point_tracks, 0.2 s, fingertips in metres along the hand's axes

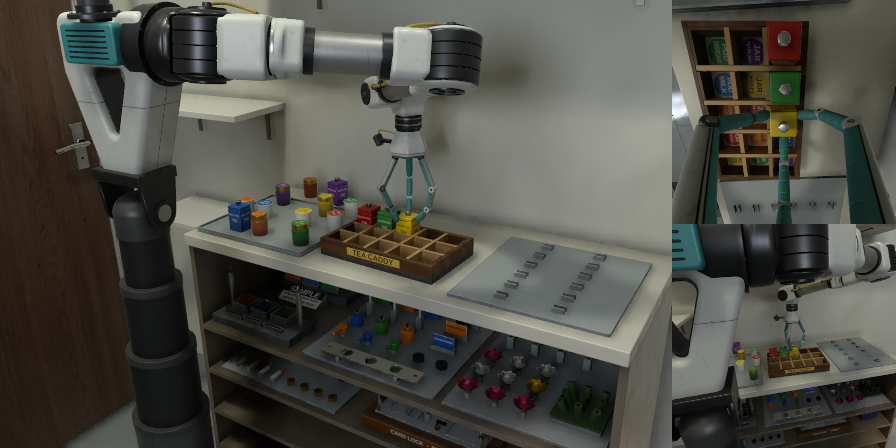R 168 -20 1505, 4 93 36, 93 -17 33, 43, tips 0 -29 199, 25 14 199, -22 13 199. Base. Camera 604, -4 -93 -36
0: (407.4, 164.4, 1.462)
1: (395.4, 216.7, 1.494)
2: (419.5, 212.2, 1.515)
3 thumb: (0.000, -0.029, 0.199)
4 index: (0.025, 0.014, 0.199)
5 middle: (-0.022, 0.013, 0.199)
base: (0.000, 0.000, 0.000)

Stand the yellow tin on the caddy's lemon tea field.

0: (407.5, 164.7, 1.461)
1: (398.3, 216.4, 1.496)
2: (416.7, 213.0, 1.512)
3 thumb: (0.000, -0.027, 0.198)
4 index: (0.022, 0.012, 0.198)
5 middle: (-0.020, 0.012, 0.199)
